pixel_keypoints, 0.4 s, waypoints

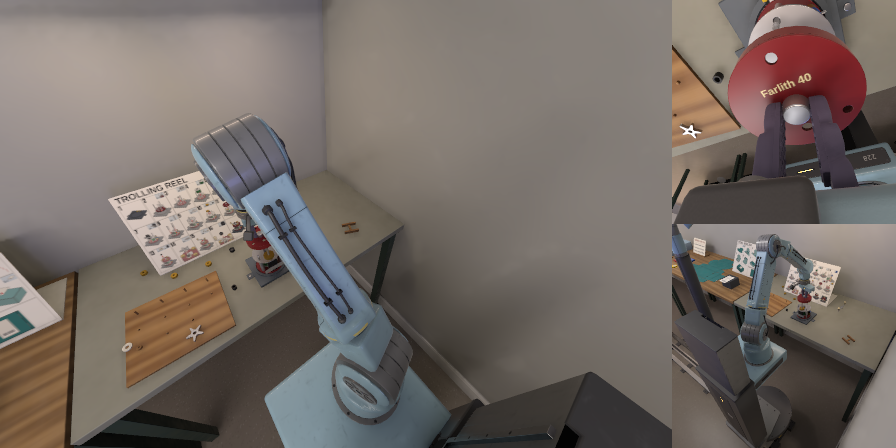R -257 30 727, 0 71 70, 90 -30 31, 18. Base. Camera 1512, 0 -71 -70

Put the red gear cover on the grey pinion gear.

R412476520417519519426516515
